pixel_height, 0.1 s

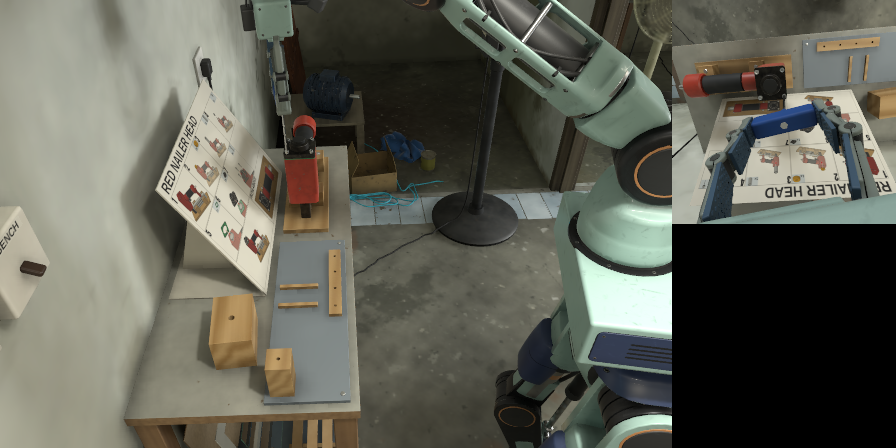R -124 461 943, 0 100 0, 19 0 -98, 75. Base. Camera 783, -3 64 77, 100 4 0

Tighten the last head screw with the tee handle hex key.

R280095318500500500490 B500500500
